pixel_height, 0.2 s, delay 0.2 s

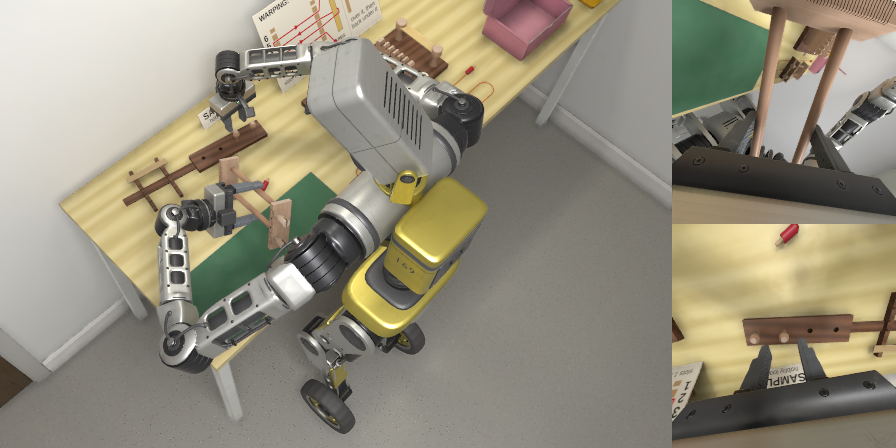R -166 1458 1037, 1 100 -1, -69 0 -73, 37. L -95 1373 760, 82 34 46, 5 -84 53, 72. Base. Camera 1557, 6 89 46, 100 -6 0

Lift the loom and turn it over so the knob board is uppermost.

R235123082502497502500 L250192192531517533492 B500500500
